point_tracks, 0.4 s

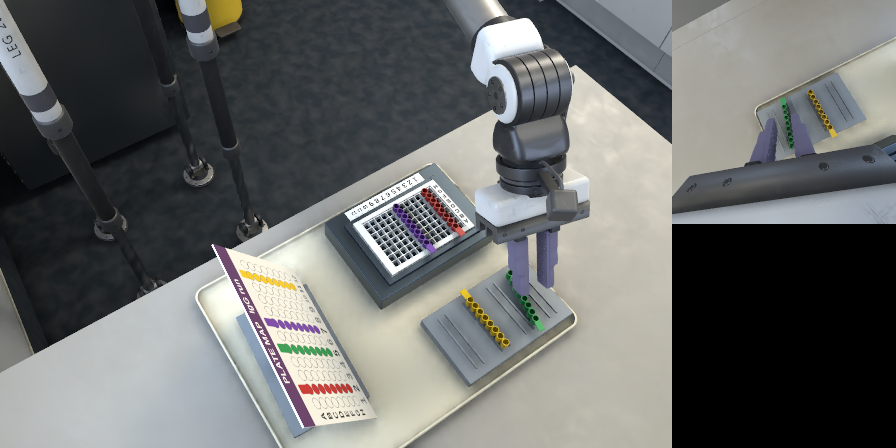R 227 63 678, 17 88 44, -95 27 -18, 21. Camera 679, 0 -52 -85
0: (530.0, 182.7, 0.625)
1: (548.0, 273.1, 0.682)
2: (516.3, 283.1, 0.674)

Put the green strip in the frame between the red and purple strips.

0: (523.0, 192.2, 0.641)
1: (541.1, 279.8, 0.697)
2: (510.0, 289.8, 0.690)
